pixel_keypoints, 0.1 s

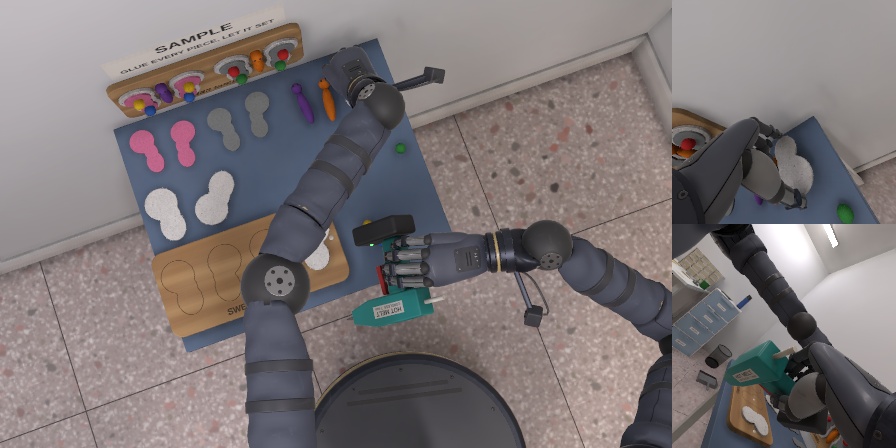R 96 74 1222, -71 8 70, -69 13 -72, 22, tips 16 27 124, 21 64 125, 4 63 125, -13 62 122, -28 60 109. L 36 -246 1391, 0 14 99, 41 90 -12, 63, tips 15 6 124, 15 -101 125, 6 -44 65, -10 -41 58, -22 -41 53. Base. Camera 2164, 0 -14 -99

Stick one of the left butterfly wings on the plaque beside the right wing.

R626567499567570495556574503t500534487i500483494m501491496r500496498l500498500 L515262484518326485510270485t500491502i500507502m500499499r500499499l500500500
